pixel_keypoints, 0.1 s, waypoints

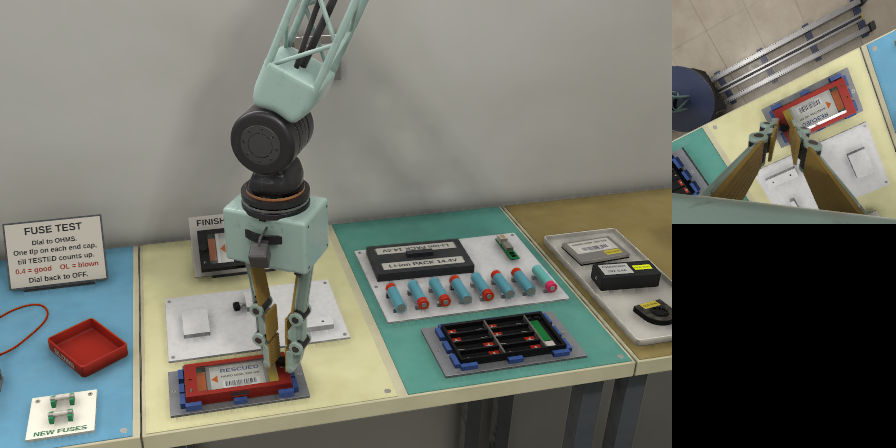R -78 183 1177, 0 88 47, -93 -17 33, 22. Base. Camera 768, -1 -88 -48

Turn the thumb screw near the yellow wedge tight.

R443583500458685508433688492 B500500500
